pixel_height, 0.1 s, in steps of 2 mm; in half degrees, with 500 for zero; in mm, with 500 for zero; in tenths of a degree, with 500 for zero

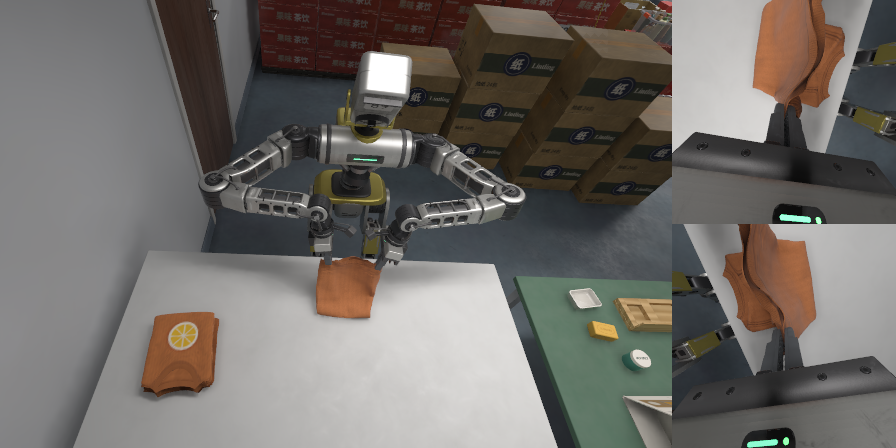R 66 912 577, 20 96 -18, -6 -17 -98, 5. L 225 913 567, -21 97 -15, 6 16 98, 3. Base. Camera 1892, 8 78 62, 100 -10 0

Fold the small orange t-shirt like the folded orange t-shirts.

R327263498501500500497 L379268498501500500497
